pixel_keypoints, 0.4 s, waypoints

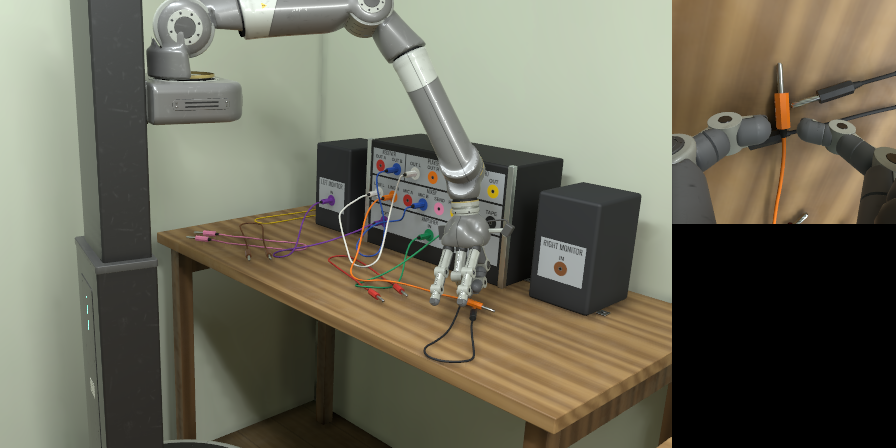R 296 151 1612, 9 99 9, -54 13 -83, 22, tips 0 -24 158, 30 125 157, 0 21 160, -30 125 157. Camera 599, 3 -96 -27

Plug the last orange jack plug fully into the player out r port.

R629539504638616506628623502t500500499i500500500m500501499r500500500
